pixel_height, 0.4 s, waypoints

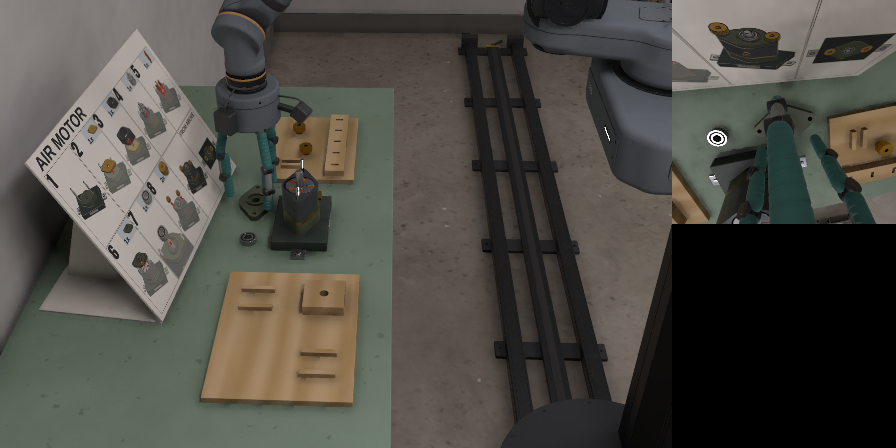R -150 850 1250, 1 100 0, -48 0 88, 77. Base. Camera 874, -1 60 80, 100 2 0

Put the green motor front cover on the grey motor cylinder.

R257196007500500500500
